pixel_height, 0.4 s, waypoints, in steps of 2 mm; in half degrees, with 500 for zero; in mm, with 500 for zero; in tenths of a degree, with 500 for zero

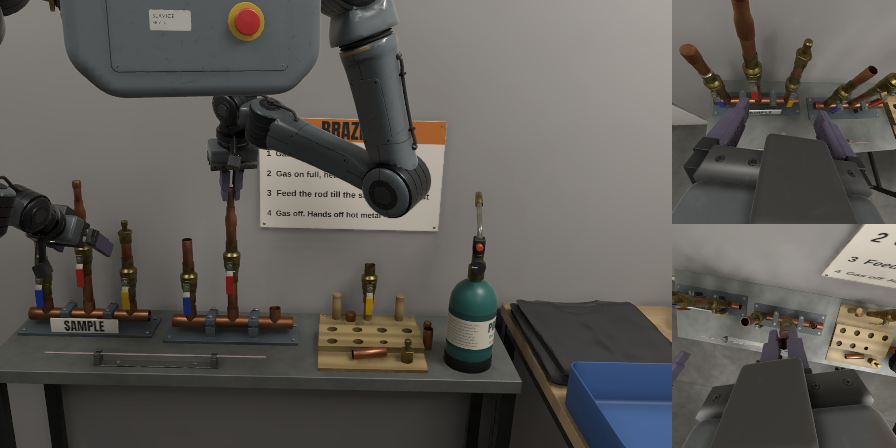R -214 375 1313, -12 94 32, 94 0 35, 14. L -496 466 1212, 14 62 77, 98 0 -18, 94. Base. Camera 1472, 1 32 95, 100 -3 0

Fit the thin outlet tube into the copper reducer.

R229192548500500499514 L082245503 B500500500
